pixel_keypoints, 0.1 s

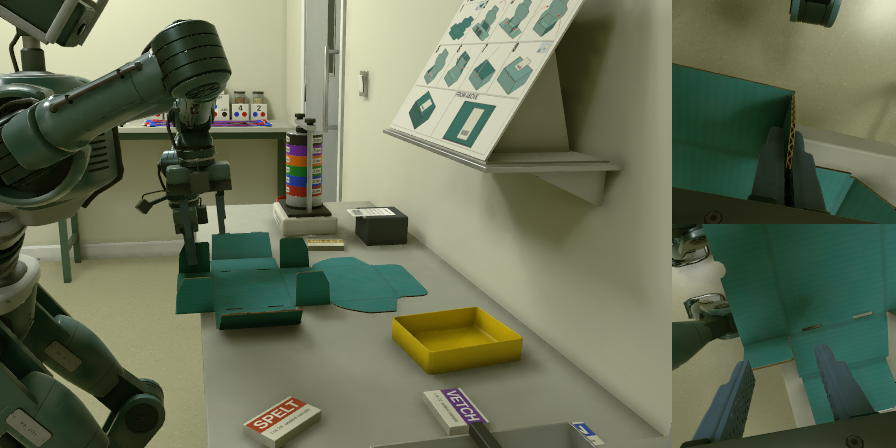R -242 9 1160, 5 96 27, 97 -11 20, 50. L -314 75 1367, 7 96 28, -22 -25 94, 3. Base. Camera 464, 2 -97 -26

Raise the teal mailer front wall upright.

R362411500 L349471500356548498356551502 B500500500
